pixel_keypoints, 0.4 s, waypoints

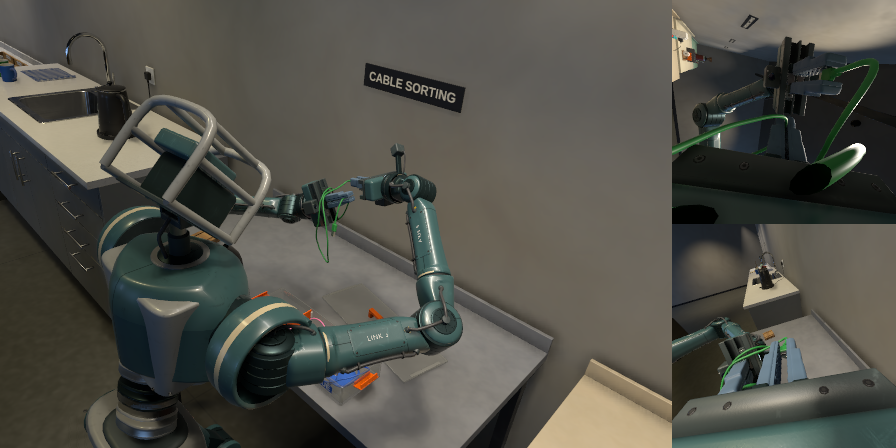R 54 -105 1224, -58 -17 79, 80 -24 54, 9. L 28 -63 1167, 71 -12 -70, -31 -94 -16, 2. Base. Camera 917, 7 -88 -48

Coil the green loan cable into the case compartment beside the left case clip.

R550535568518514564524512559 L476457488509440488511449487 B500500500
